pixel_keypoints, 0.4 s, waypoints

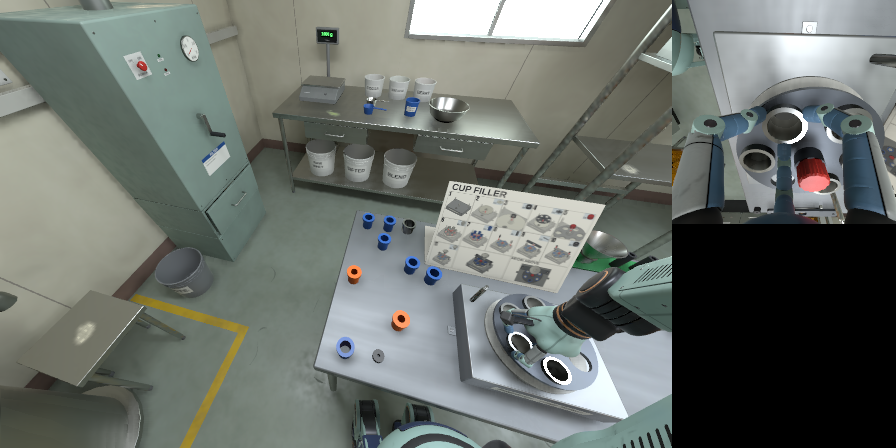R 435 281 525, 1 66 75, 68 -55 48, 46, tips 0 -31 146, 28 16 145, -26 16 145. Base. Camera 706, 0 -66 -75

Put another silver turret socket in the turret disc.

R727647466683697459693649484t500487501i510506501m489506501 B500500500
